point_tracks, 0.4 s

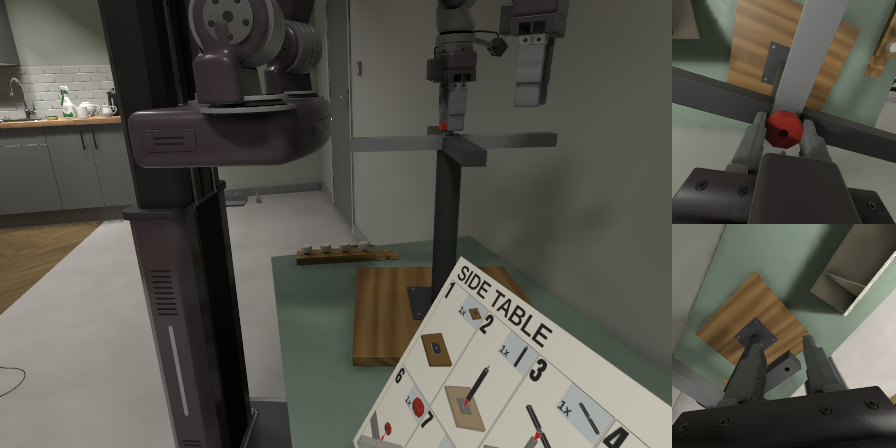R 261 -171 554, 3 95 32, -56 28 -78, 43. L 217 -190 779, 4 95 32, -6 -31 95, 40. Base. Camera 478, -4 -95 -32
0: (542.2, -5.5, 0.515)
1: (534.7, 94.4, 0.578)
2: (525.4, 96.3, 0.529)
10: (453.5, 53.5, 0.742)
11: (445.0, 120.9, 0.808)
12: (455.4, 123.5, 0.751)
base: (0.000, 0.000, 0.000)

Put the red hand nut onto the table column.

0: (542.3, -5.4, 0.515)
1: (534.8, 94.4, 0.578)
2: (525.6, 96.4, 0.529)
10: (453.0, 53.9, 0.742)
11: (449.9, 120.8, 0.812)
12: (450.2, 124.3, 0.746)
